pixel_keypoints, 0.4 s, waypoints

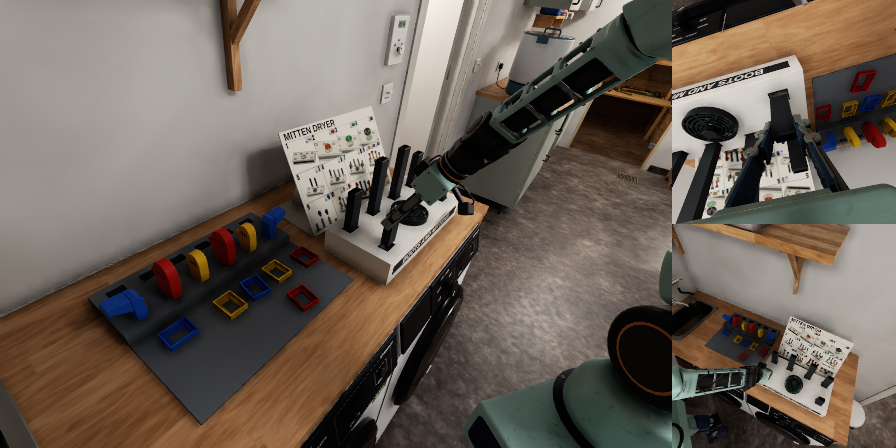R 138 -15 803, -47 49 73, -61 42 -67, 33. Base. Camera 604, 9 -81 -58

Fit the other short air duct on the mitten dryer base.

R588456513559492508550504516 B500500500
